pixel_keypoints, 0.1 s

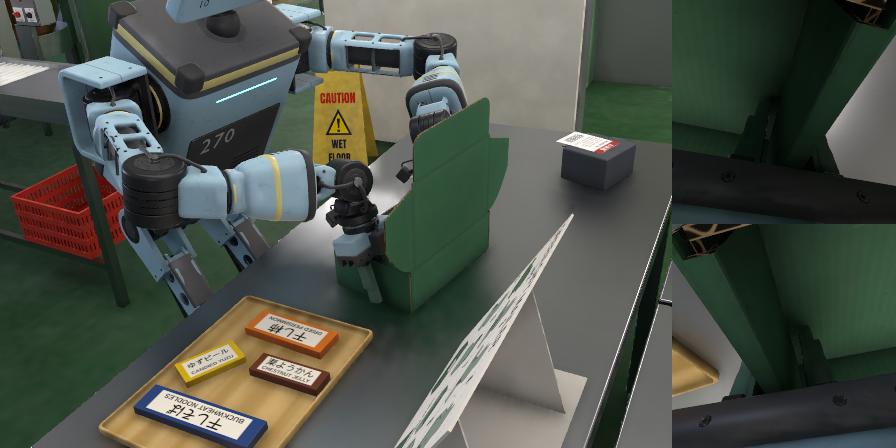R 80 116 1211, 30 91 28, 65 -41 64, 28. L 244 13 1370, 30 91 28, 65 -41 64, 28. Base. Camera 710, -8 -87 -48

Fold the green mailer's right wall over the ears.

R520473490528577491547557494 L602396491624474495609490492 B500500500
